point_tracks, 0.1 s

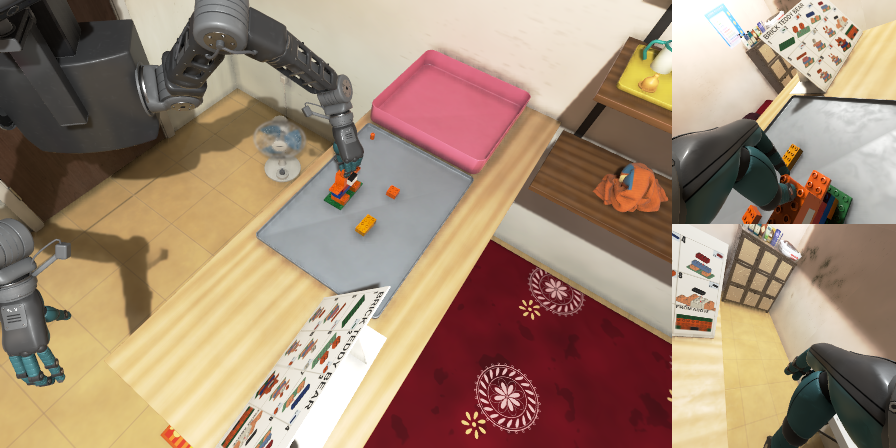R -511 225 742, -5 55 83, 21 82 -53, 96, tips 15 -12 123, 21 106 124, 4 106 125, -13 107 122. L 23 -151 1138, -3 55 83, -44 -75 49, 3, tips 15 -35 124, 16 -59 125, 7 -45 63, -10 -42 56. Base. Camera 1781, 5 -55 -83
0: (20.8, 322.2, 0.642)
1: (64.4, 314.9, 0.773)
2: (54.6, 376.5, 0.711)
3: (0.015, -0.012, 0.123)
4: (0.021, 0.106, 0.124)
5: (0.004, 0.106, 0.125)
6: (-0.013, 0.107, 0.122)
10: (345.4, 139.3, 1.038)
11: (341.5, 167.3, 1.144)
12: (345.1, 172.8, 1.133)
13: (0.015, -0.035, 0.124)
14: (0.016, -0.059, 0.125)
15: (0.007, -0.045, 0.063)
16: (-0.010, -0.042, 0.056)
base: (0.000, 0.000, 0.000)

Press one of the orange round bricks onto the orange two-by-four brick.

0: (20.7, 322.3, 0.642)
1: (64.3, 314.9, 0.773)
2: (54.5, 376.5, 0.711)
10: (345.8, 139.3, 1.038)
11: (342.0, 167.6, 1.143)
12: (345.2, 172.5, 1.133)
13: (0.016, -0.051, 0.118)
14: (0.018, -0.043, 0.119)
15: (0.007, -0.044, 0.063)
